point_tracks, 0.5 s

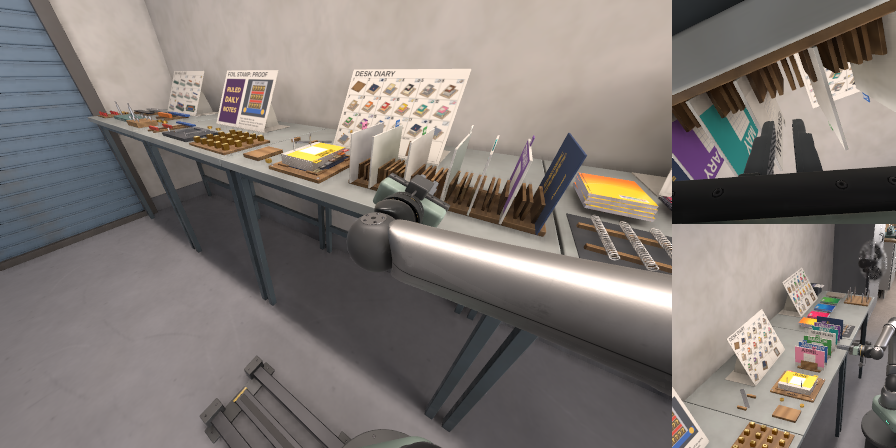R 180 -79 446, 57 -46 68, -79 -55 29, 16. Base. Head -9 34. Camera 255, 0 -83 -56
0: (403.3, 208.6, 0.365)
1: (433.5, 188.1, 0.441)
2: (417.1, 179.0, 0.452)
base: (0.000, 0.000, 0.000)
head: (-0.151, 0.594)

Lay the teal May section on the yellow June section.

0: (459.9, 224.9, 0.325)
1: (484.3, 196.8, 0.397)
2: (462.1, 191.5, 0.415)
